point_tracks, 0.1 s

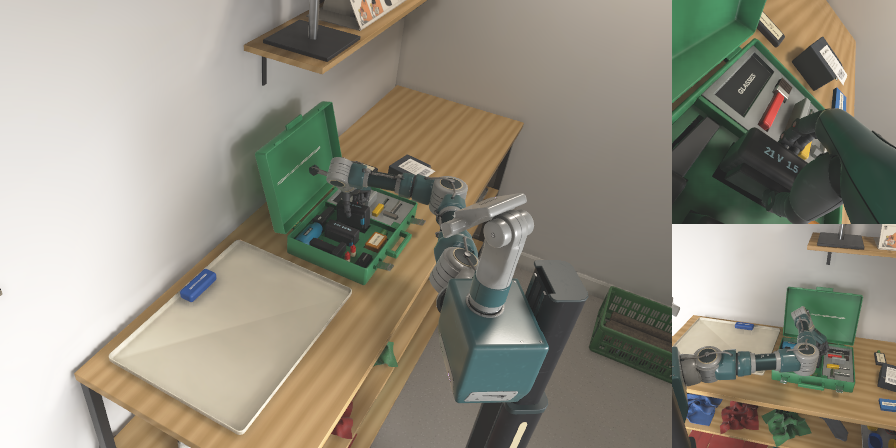R 55 -48 1966, 3 82 57, 48 -51 71, 40, tips 16 19 124, 24 74 125, 7 74 125, -10 42 56, -22 42 50. Base. Camera 1284, 7 -78 -62
0: (351.3, 176.1, 1.898)
1: (347.7, 212.8, 1.945)
2: (356.1, 203.6, 1.987)
3: (0.016, 0.019, 0.124)
4: (0.024, 0.074, 0.125)
5: (0.007, 0.074, 0.125)
6: (-0.010, 0.042, 0.056)
7: (-0.022, 0.042, 0.050)
base: (0.000, 0.000, 0.000)

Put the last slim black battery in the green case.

0: (351.8, 176.8, 1.900)
1: (348.7, 212.1, 1.953)
2: (355.1, 205.2, 1.985)
3: (0.018, 0.051, 0.115)
4: (0.022, 0.057, 0.121)
5: (0.006, 0.058, 0.120)
6: (-0.010, 0.043, 0.056)
7: (-0.021, 0.042, 0.050)
